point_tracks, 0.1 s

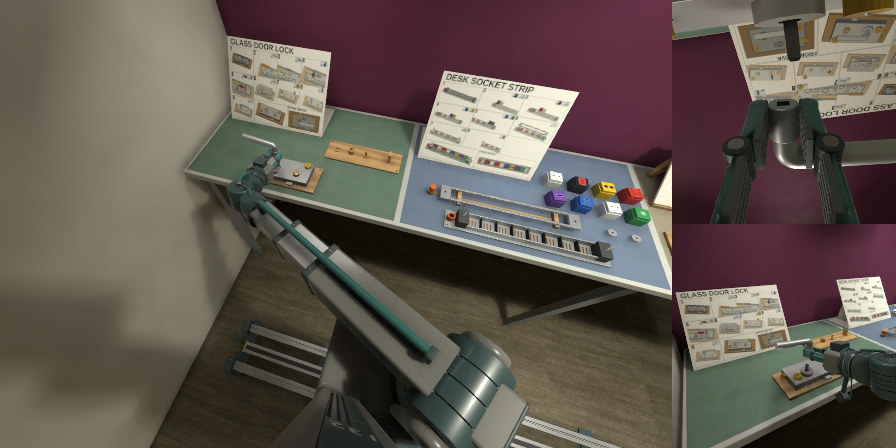R -211 -235 886, 23 -68 70, -96 -28 5, 22. Camera 1642, 0 -50 -86
0: (258.2, 173.7, 0.803)
1: (279.3, 156.3, 0.885)
2: (267.7, 153.0, 0.887)

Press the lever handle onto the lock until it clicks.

0: (255.0, 179.7, 0.819)
1: (272.9, 159.2, 0.896)
2: (267.5, 158.1, 0.899)
